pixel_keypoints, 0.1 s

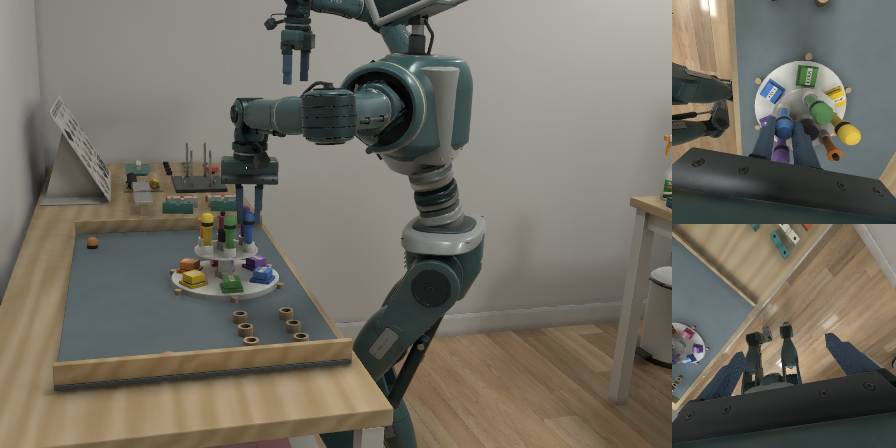R -104 -378 1960, -4 96 27, 31 -24 92, 110. L -175 -13 1519, -5 96 27, -99 0 -16, 23. Base. Camera 557, 4 -96 -27

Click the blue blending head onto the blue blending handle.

R460210499449284500467279500 L412401500404489500421489499 B500500500
